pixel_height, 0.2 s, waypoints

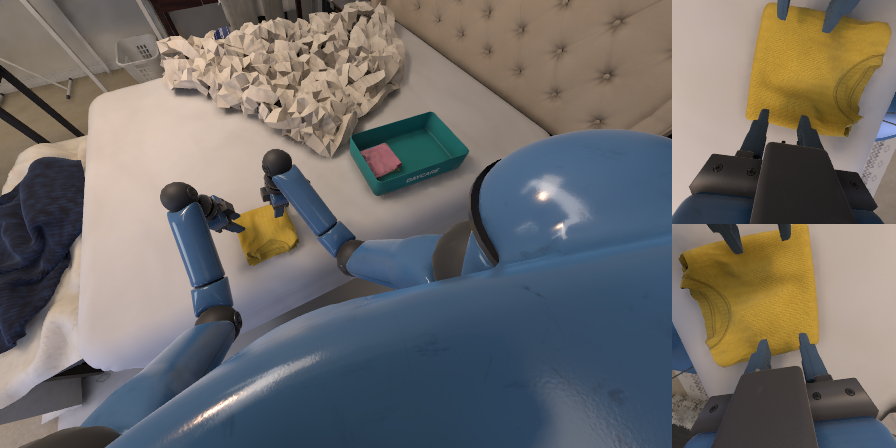R -207 656 417, -24 97 1, -41 -11 91, 42. L -329 657 358, 20 96 21, 45 10 -89, 42. Base. Camera 740, 0 88 47, 100 0 0

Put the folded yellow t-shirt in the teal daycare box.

R273202079490501490500 L235216078488501497500 B500500500
